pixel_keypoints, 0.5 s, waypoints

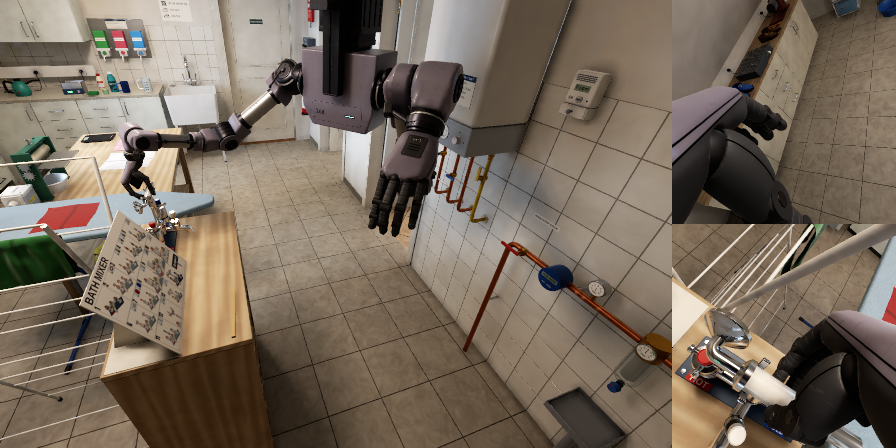R -714 -113 1201, 39 70 60, -86 51 -3, 18, tips 15 30 124, 22 64 125, 5 64 126, -12 42 56, -28 40 51. L 102 -27 577, -3 82 56, 51 -47 72, 96, tips 15 12 123, 26 -105 124, 5 -106 125, -16 -106 122, -40 -102 103. Base. Camera 831, 3 -82 -57

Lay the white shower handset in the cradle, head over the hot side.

R288418502315453502310458502t501500500i500499500m500499500r500500500l500499500 L564382500t500500500 B500500500
